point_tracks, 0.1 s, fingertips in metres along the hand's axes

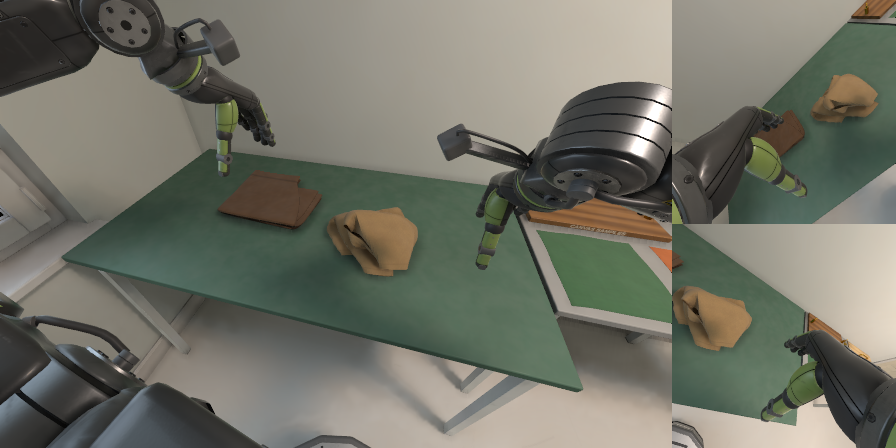R 230 16 399, 0 74 67, 42 -61 67, 96, tips 15 -12 123, 21 106 124, 4 106 125, -13 107 122, -28 104 102. L -150 -121 438, 0 74 67, -42 61 -67, 96, tips 15 12 123, 21 -106 124, 4 -106 125, -13 -107 122, -28 -104 102. Base. Head 25 42. Camera 1320, 0 -74 -67
0: (520.8, 164.1, 0.318)
1: (481.9, 259.5, 0.360)
2: (484.1, 211.5, 0.438)
3 thumb: (0.015, -0.012, 0.123)
4 index: (0.021, 0.106, 0.124)
5 middle: (0.004, 0.106, 0.125)
6 ring: (-0.013, 0.107, 0.122)
7 little: (-0.028, 0.104, 0.102)
10: (227.5, 72.3, 0.358)
11: (223.3, 167.8, 0.399)
12: (267.5, 138.7, 0.477)
13 thumb: (0.015, 0.012, 0.123)
14 index: (0.021, -0.106, 0.124)
15 middle: (0.004, -0.106, 0.125)
16 ring: (-0.013, -0.107, 0.122)
17 little: (-0.028, -0.104, 0.102)
base: (0.000, 0.000, 0.000)
head: (0.430, 0.739)

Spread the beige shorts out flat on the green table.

0: (520.0, 163.8, 0.319)
1: (481.5, 258.9, 0.361)
2: (483.8, 211.1, 0.439)
10: (228.3, 72.5, 0.359)
11: (224.1, 167.7, 0.401)
12: (268.0, 138.7, 0.479)
base: (0.046, -0.009, 0.086)
